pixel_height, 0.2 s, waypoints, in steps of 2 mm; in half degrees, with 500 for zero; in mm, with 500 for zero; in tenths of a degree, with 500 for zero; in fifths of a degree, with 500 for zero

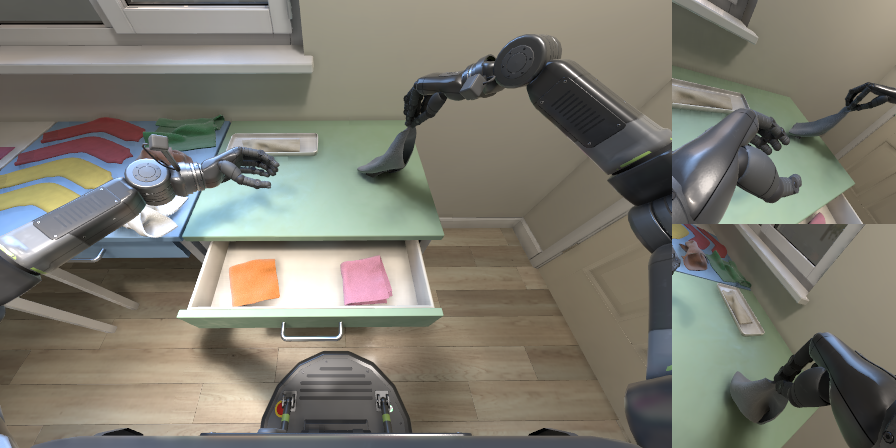R 180 317 517, -20 97 16, -63 -25 73, 0, tips 13 44 124, 19 53 126, 4 61 123, -13 52 122, -28 54 109. L -153 378 406, 93 34 -13, -15 4 -99, 43, tips 15 -18 124, 21 -76 125, 4 -76 125, -13 -76 122, -28 -78 110. Base. Head 0 48. Camera 1291, 0 82 58, 100 0 0

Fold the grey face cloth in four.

R407115496499501501500t504518492i500484494m500500500r500500500l500500500 L269172457499499498499t500500500i500500500m500500500r500500500l500499500 E499500
